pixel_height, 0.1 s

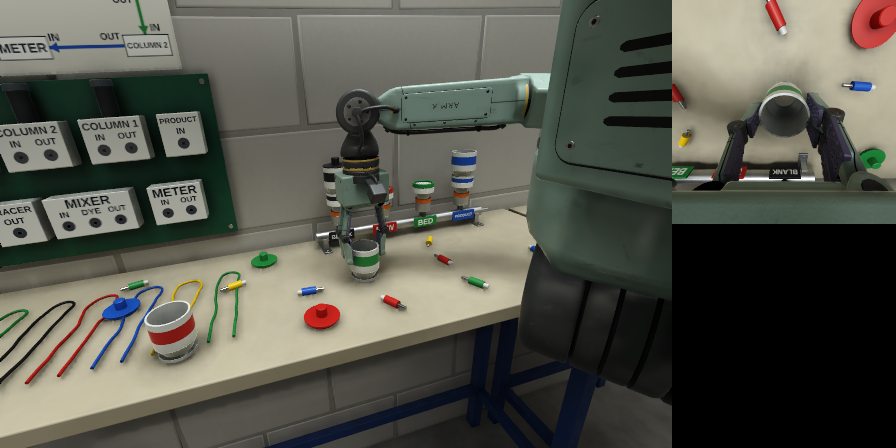R 36 255 533, 0 100 0, -96 0 -26, 55. Base. Camera 316, -2 35 93, 100 7 0

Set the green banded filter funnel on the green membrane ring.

R363245067500500500496 B500500500
